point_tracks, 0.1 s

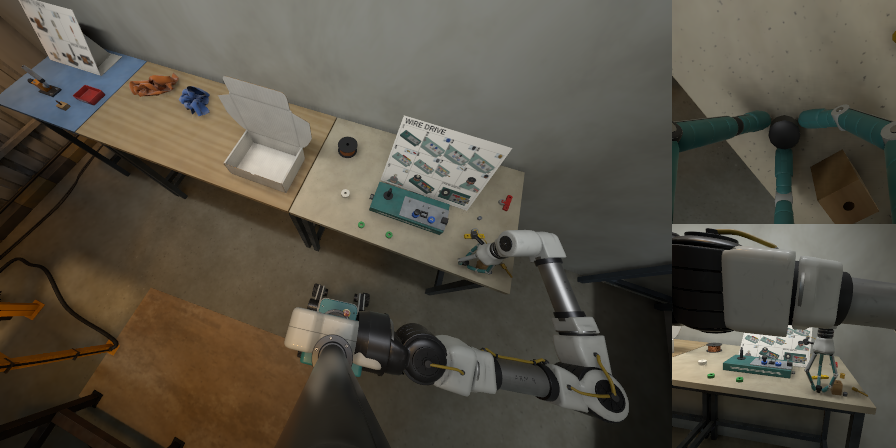R 539 160 930, 2 36 93, 100 -8 1, 27, tips 0 -20 200, 18 10 199, -17 10 200. Base. Camera 955, -1 -36 -93
0: (482.1, 255.2, 0.818)
1: (459.2, 262.1, 0.930)
2: (470.4, 261.1, 0.930)
3: (0.000, -0.020, 0.200)
4: (0.018, 0.010, 0.199)
5: (-0.017, 0.010, 0.200)
base: (0.000, 0.000, 0.000)

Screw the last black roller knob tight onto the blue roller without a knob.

0: (482.1, 255.2, 0.818)
1: (461.4, 261.9, 0.930)
2: (468.2, 261.3, 0.930)
3: (0.000, -0.015, 0.200)
4: (0.013, 0.008, 0.199)
5: (-0.014, 0.008, 0.200)
